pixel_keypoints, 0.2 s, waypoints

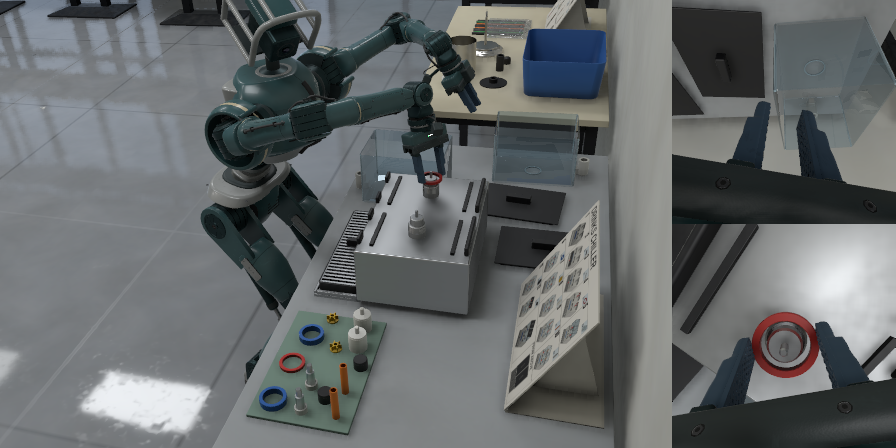R 242 -126 1873, 21 92 34, -83 35 -44, 55. L 401 -346 2143, 54 77 34, 47 -62 63, 26. Base. Camera 1158, -7 -83 -55

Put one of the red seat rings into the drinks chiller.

R586360502603421500583433503
